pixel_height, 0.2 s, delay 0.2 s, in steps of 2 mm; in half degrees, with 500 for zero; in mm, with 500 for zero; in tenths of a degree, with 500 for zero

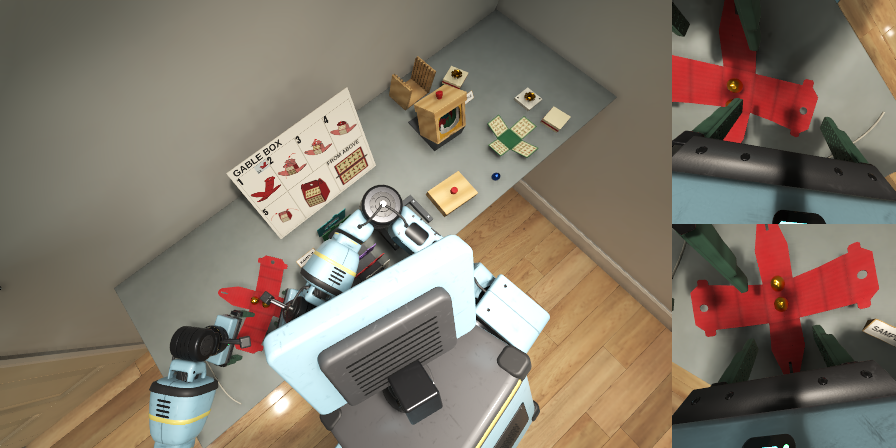R -210 932 32, -46 88 11, 21 -1 98, 78. L -315 922 -42, 20 98 3, -25 8 -96, 109. Base. Camera 1807, -5 95 29, 100 6 0

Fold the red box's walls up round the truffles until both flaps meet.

R288309438500506503500 L242335443500500500500 B500500500
